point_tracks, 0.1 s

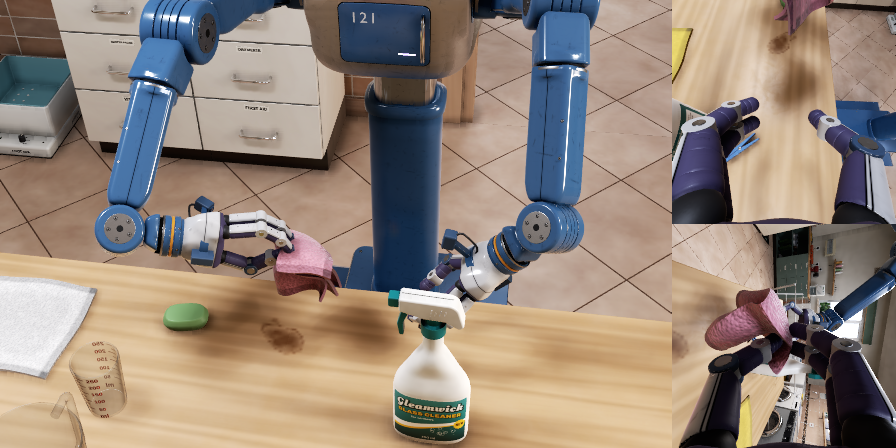R -80 35 1380, 97 11 22, 23 -73 -65, 6, tips 0 -10 144, 12 13 146, -12 12 146. L 133 116 1396, -66 47 59, 19 -65 73, 54, tips 0 36 145, 12 -35 147, -12 -35 147. Camera 1113, -5 -75 -66
0: (199.3, 238.6, 1.354)
1: (279.2, 253.2, 1.388)
2: (282.5, 240.8, 1.372)
3: (0.000, -0.010, 0.144)
4: (0.012, 0.013, 0.146)
5: (-0.012, 0.012, 0.146)
10: (485.1, 264.8, 1.326)
11: (427.4, 283.1, 1.424)
12: (421.4, 318.7, 1.369)
13: (0.000, 0.036, 0.145)
14: (0.012, -0.035, 0.147)
15: (-0.012, -0.035, 0.147)

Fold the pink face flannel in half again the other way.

0: (199.9, 237.8, 1.352)
1: (280.1, 251.1, 1.386)
2: (282.8, 241.2, 1.373)
3: (0.000, -0.007, 0.143)
4: (0.012, 0.010, 0.144)
5: (-0.012, 0.009, 0.145)
10: (485.4, 265.0, 1.328)
11: (426.4, 281.8, 1.424)
12: (420.3, 317.0, 1.371)
13: (0.000, 0.035, 0.145)
14: (0.012, -0.034, 0.147)
15: (-0.012, -0.034, 0.147)
